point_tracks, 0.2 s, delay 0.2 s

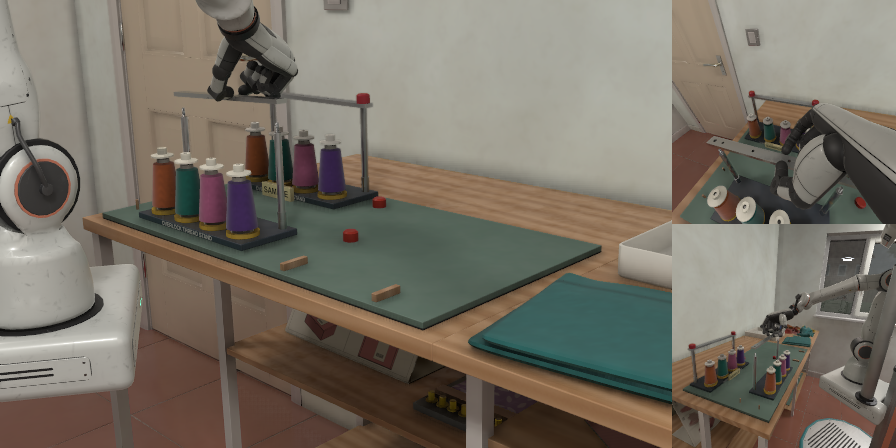R -175 -221 1587, -37 68 63, 71 -22 66, 6, tips 25 46 155, 25 82 157, 9 64 88, -15 62 79, -31 59 72. Base. Camera 466, -3 -96 -28
0: (256.7, 41.9, 1.511)
1: (229.3, 98.3, 1.578)
2: (241.0, 96.4, 1.595)
3: (0.025, 0.046, 0.155)
4: (0.025, 0.082, 0.157)
5: (0.009, 0.064, 0.088)
6: (-0.015, 0.062, 0.079)
7: (-0.031, 0.059, 0.072)
base: (0.000, 0.000, 0.000)

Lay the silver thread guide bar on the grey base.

0: (256.6, 46.1, 1.512)
1: (230.5, 101.8, 1.581)
2: (239.4, 100.1, 1.595)
3: (0.026, 0.063, 0.147)
4: (0.029, 0.066, 0.148)
5: (0.009, 0.065, 0.088)
6: (-0.014, 0.061, 0.079)
